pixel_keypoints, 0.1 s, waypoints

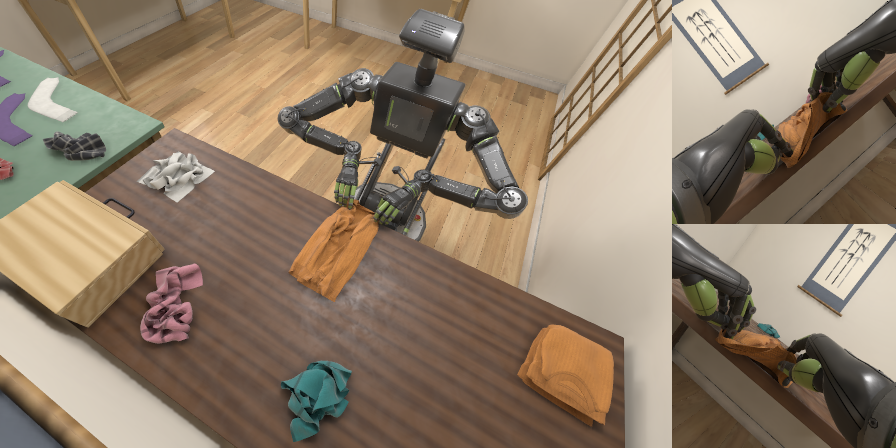R 46 -72 1104, -14 97 19, -7 19 -98, 0, tips 21 63 118, 21 77 125, 4 44 124, -13 57 121, -27 59 109. L 147 -24 1078, -57 77 31, 50 3 86, 0, tips 8 -61 113, 21 -41 122, 4 -68 123, -13 -51 121, -28 -53 109. Base. Camera 886, 5 -56 -83

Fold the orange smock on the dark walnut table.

R516417485511466486510467486t499524483i499479495m501492495r500500500l500500500 L561446485541487485539487485t511489493i497517490m500503499r500500500l500500500 B500500500
